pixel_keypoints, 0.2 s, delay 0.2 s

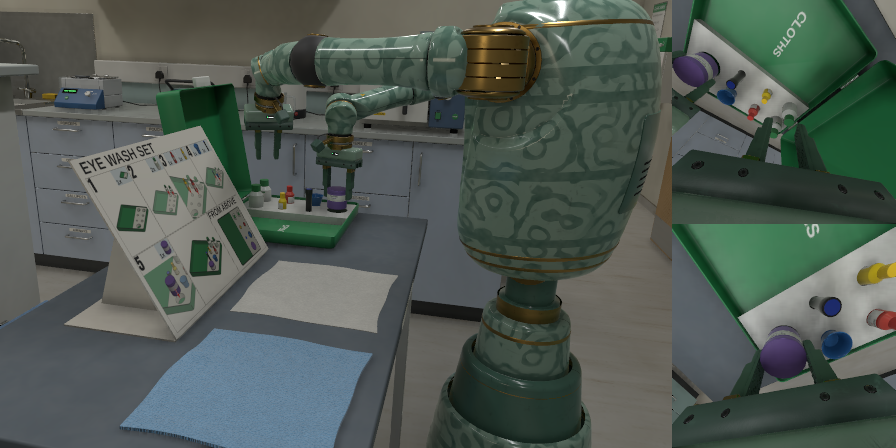R 5 -79 1460, -4 95 30, -89 -17 43, 52. L -168 -173 1380, -10 83 55, -97 5 -24, 32. Base. Camera 1249, 3 -95 -30

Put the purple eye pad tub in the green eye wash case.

R503389503512461504491455502 L432325500 B500500500
